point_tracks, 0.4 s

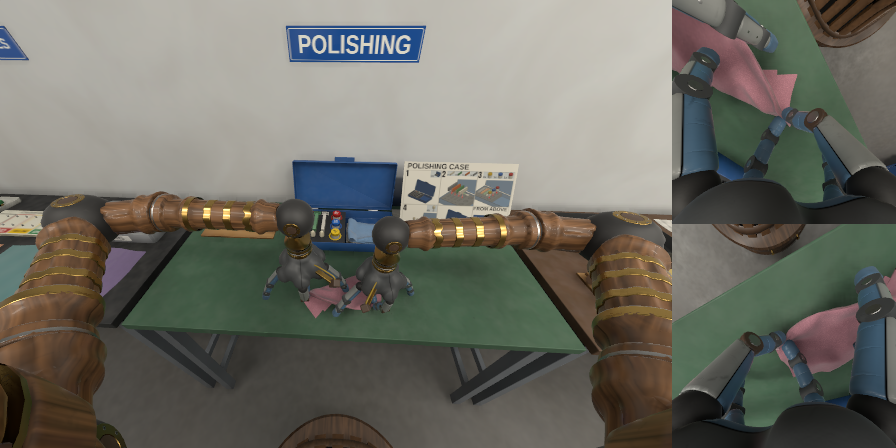R 118 234 675, 0 75 66, -28 -64 72, 0, tips 0 -10 180, 122 0 175, 1 8 179, -119 0 176. L -87 199 659, 0 75 66, 11 66 -75, 0, tips 0 9 180, 116 0 177, 0 -9 178, -116 0 177. Base. Camera 1500, 0 -75 -66
0: (379.7, 277.5, 0.595)
1: (375.6, 303.8, 0.667)
2: (372.9, 297.9, 0.682)
3: (0.000, -0.010, 0.180)
4: (0.122, 0.000, 0.175)
5: (0.001, 0.008, 0.179)
6: (-0.119, 0.000, 0.176)
10: (301.4, 265.2, 0.580)
11: (305.4, 293.7, 0.652)
12: (305.3, 287.7, 0.667)
13: (0.000, 0.009, 0.180)
14: (0.116, 0.000, 0.177)
15: (0.000, -0.009, 0.178)
16: (-0.116, 0.000, 0.177)
base: (0.000, 0.000, 0.000)

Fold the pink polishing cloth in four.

0: (382.4, 266.6, 0.561)
1: (377.7, 295.8, 0.633)
2: (375.1, 289.7, 0.648)
3: (0.000, 0.013, 0.165)
4: (0.118, 0.000, 0.176)
5: (0.000, -0.022, 0.158)
6: (-0.116, 0.000, 0.177)
10: (299.1, 257.0, 0.552)
11: (303.6, 287.8, 0.624)
12: (303.5, 281.6, 0.639)
13: (0.000, -0.014, 0.165)
14: (0.115, 0.000, 0.177)
15: (0.000, 0.021, 0.157)
